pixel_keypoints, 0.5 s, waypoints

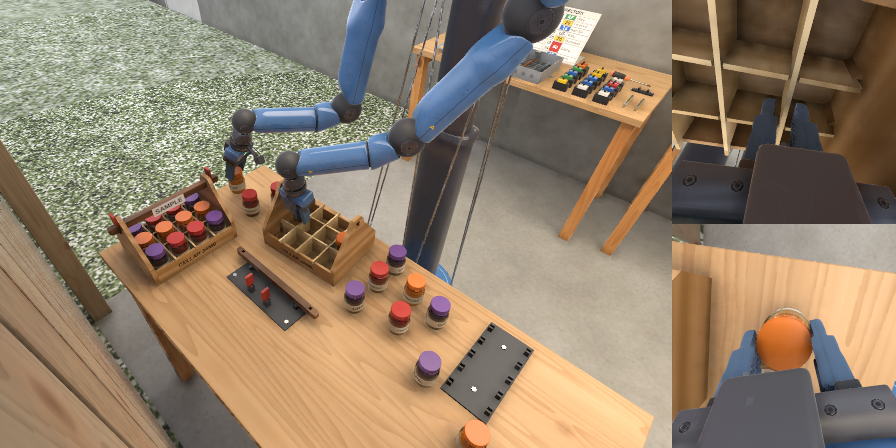R -347 -180 1375, -32 58 75, 43 -62 66, 49. L -104 -21 1256, 10 62 78, -79 -43 44, 18. Base. Camera 1759, 1 -72 -69

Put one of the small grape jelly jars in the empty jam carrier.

R432358452422406457431393453 L468476398465507416486523402 B500500500
